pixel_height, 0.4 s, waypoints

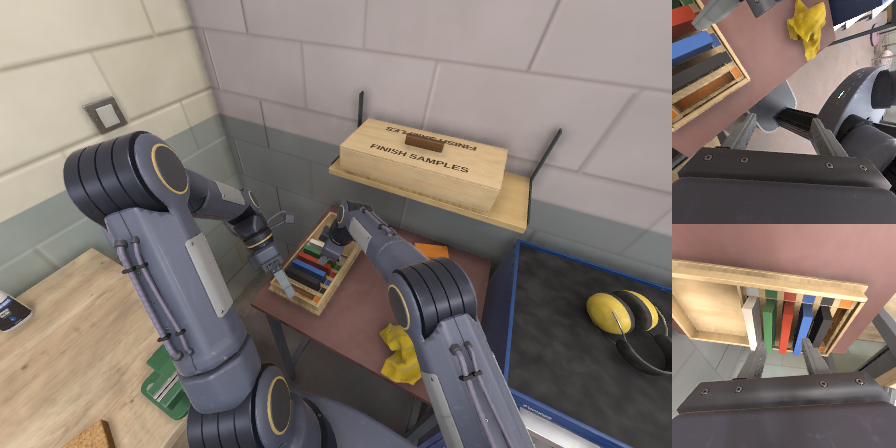R -31 649 528, -34 91 24, -33 13 -94, 50. L -120 592 379, 44 79 -43, 31 -58 -75, 78. Base. Camera 777, 0 70 71, 100 0 0

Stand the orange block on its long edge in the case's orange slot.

R351251114517464466500 L286285185 B500500500
